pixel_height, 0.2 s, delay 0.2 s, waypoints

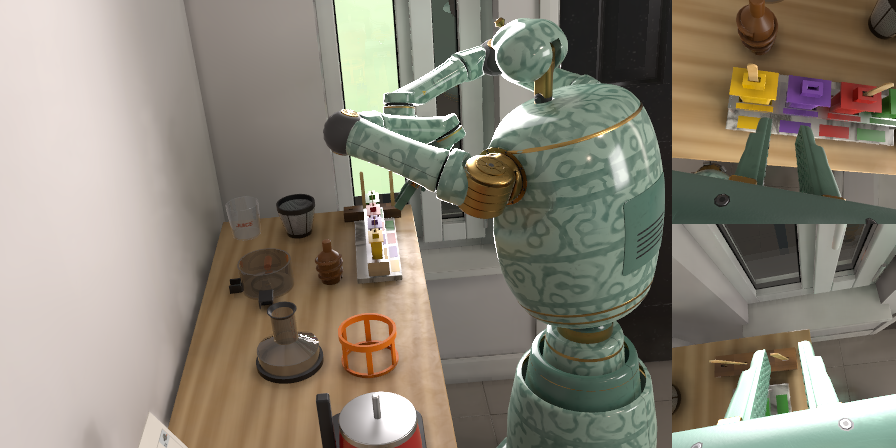R 75 831 2012, -5 80 60, 100 0 8, 27. L 67 865 1762, -55 83 6, 10 0 99, 23. Base. Camera 1040, -5 46 89, 99 10 0

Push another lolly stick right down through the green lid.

R388158189500508500499 L400201175500499501499 B500500500
